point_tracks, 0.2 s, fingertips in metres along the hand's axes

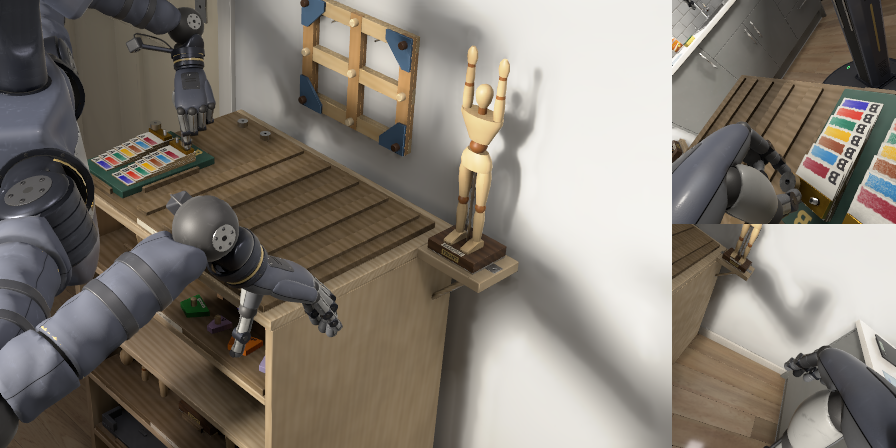R -71 136 1395, -3 85 53, 84 -26 48, 96, tips 15 -12 123, 21 106 124, 4 106 125, -13 107 122, -28 104 102. L -294 -166 2205, -3 85 53, -21 -52 83, 8, tips 16 -31 124, 15 -62 125, 7 -45 63, -11 -42 56, -22 -42 51. Base. Camera 1109, 4 -85 -53
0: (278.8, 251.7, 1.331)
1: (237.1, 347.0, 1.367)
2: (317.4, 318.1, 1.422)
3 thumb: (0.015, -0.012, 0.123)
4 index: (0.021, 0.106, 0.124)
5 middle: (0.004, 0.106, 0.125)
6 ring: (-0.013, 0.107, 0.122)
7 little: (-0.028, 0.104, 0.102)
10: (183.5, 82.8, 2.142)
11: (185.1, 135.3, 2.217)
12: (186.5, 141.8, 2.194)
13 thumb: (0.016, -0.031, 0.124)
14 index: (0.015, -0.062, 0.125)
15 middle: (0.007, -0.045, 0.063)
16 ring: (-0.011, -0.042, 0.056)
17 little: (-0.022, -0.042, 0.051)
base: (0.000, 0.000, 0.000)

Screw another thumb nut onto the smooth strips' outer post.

0: (278.5, 251.5, 1.331)
1: (236.9, 346.9, 1.367)
2: (317.1, 318.0, 1.422)
10: (183.8, 82.9, 2.141)
11: (185.4, 136.2, 2.213)
12: (186.7, 140.9, 2.197)
13 thumb: (0.016, -0.032, 0.123)
14 index: (0.016, -0.061, 0.125)
16 ring: (-0.011, -0.043, 0.056)
